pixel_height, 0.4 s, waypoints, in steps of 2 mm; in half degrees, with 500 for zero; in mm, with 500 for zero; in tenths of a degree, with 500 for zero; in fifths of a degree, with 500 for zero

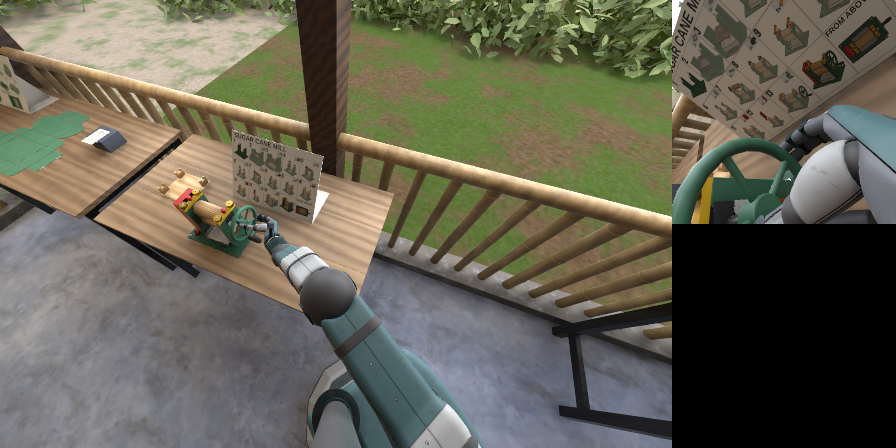R -316 722 477, -93 2 36, 31 58 75, 79, tips 14 -3 125, 21 91 125, 4 92 126. Base. Head 60 57. Camera 1628, 0 84 54, 100 0 0

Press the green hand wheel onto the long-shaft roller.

R247219453497500502486t506546497i499466496m501482498 B500500500 E500500
